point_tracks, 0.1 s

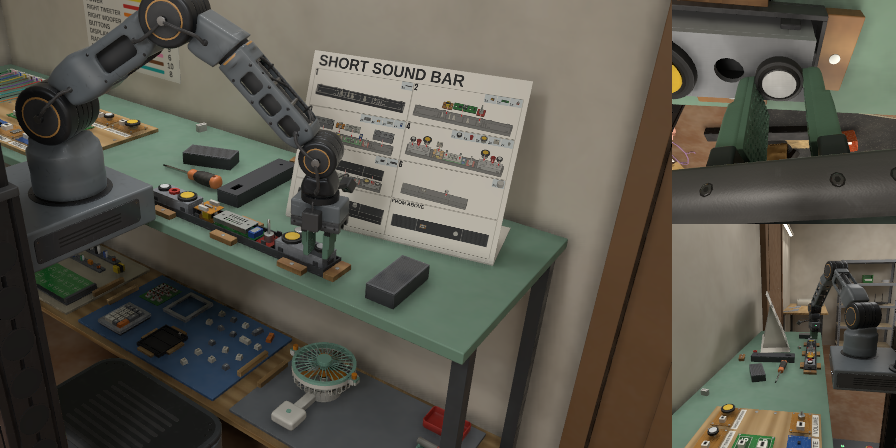R -32 44 1302, -4 89 46, 93 20 -30, 27. Base. Camera 695, 4 -89 -46
0: (319.6, 188.4, 1.247)
1: (306.4, 243.8, 1.310)
2: (329.6, 248.9, 1.295)
base: (0.000, 0.000, 0.000)

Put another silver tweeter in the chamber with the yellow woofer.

0: (319.5, 189.5, 1.248)
1: (313.0, 246.2, 1.306)
2: (322.8, 248.4, 1.300)
